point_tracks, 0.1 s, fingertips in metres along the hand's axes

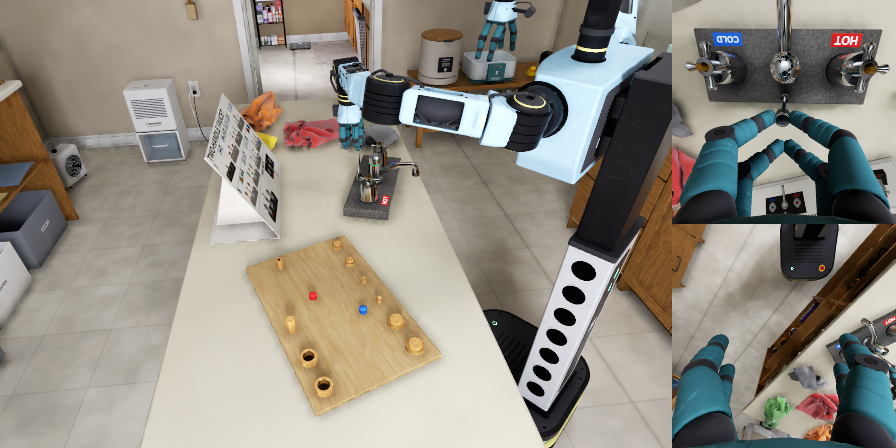R 466 -506 1295, 4 80 60, -70 45 -55, 112, tips 19 -66 131, 19 66 131, -19 66 131, -19 -66 131. L 50 -235 1324, 9 78 62, -22 62 -75, 11, tips 18 12 130, 19 -15 130, -19 -5 130, -19 6 130. Base. Camera 767, -4 -80 -61
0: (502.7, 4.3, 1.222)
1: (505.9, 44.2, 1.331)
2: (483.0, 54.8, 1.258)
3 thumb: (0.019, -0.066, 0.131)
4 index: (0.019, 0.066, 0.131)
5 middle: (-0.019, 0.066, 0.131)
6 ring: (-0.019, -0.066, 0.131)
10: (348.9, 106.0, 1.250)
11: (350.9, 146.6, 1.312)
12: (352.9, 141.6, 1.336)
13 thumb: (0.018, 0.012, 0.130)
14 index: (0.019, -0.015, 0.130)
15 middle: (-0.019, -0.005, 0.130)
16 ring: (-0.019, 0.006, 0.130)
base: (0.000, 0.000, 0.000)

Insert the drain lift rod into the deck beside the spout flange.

0: (502.6, 4.3, 1.222)
1: (505.9, 44.1, 1.331)
2: (483.0, 54.8, 1.259)
10: (348.7, 108.0, 1.253)
11: (351.1, 147.5, 1.320)
12: (352.4, 144.2, 1.335)
13 thumb: (0.018, 0.005, 0.128)
14 index: (0.019, -0.003, 0.126)
15 middle: (-0.019, 0.005, 0.125)
16 ring: (-0.019, -0.004, 0.125)
